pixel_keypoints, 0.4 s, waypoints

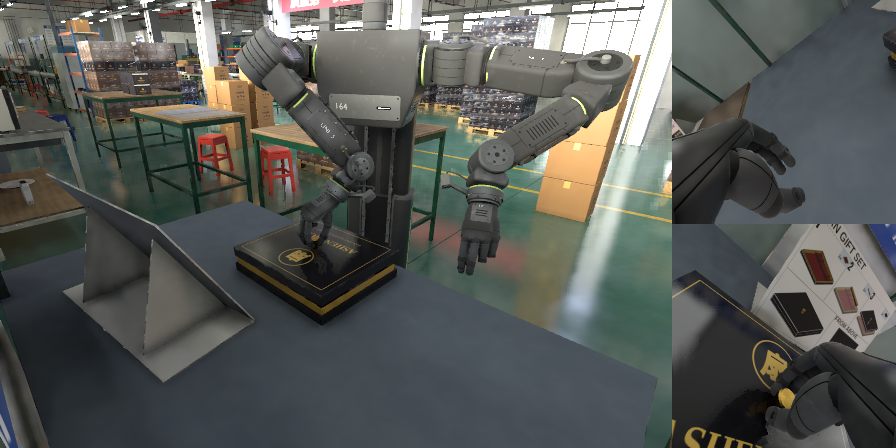R -49 43 863, -9 90 42, -87 13 -47, 11, tips 13 27 104, 20 50 105, 5 51 105, -9 36 47, -19 35 43. L 246 76 698, 0 91 41, 36 -38 85, 22, tips 13 -22 105, 20 -56 106, 5 -57 105, -9 -34 55, -18 -33 50. Base. Camera 478, 0 -91 -41

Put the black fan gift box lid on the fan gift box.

R483456501482526498474528504t500506498i499497499m500496498r500500500l500500500 L638470500629552497628565504t500500500m500501500r500500500l500500500 B500500500
